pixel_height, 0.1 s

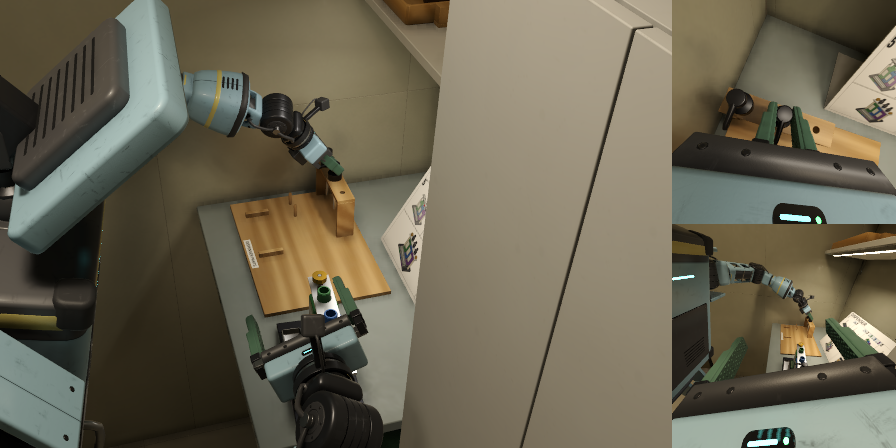R -36 671 708, -25 7 96, 90 -34 26, 110. L 17 936 1450, 60 76 27, 41 0 -91, 20. Base. Camera 1081, 1 60 80, 100 -2 0

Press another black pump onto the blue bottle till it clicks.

R296306410 L334163149500500500480 B500500500
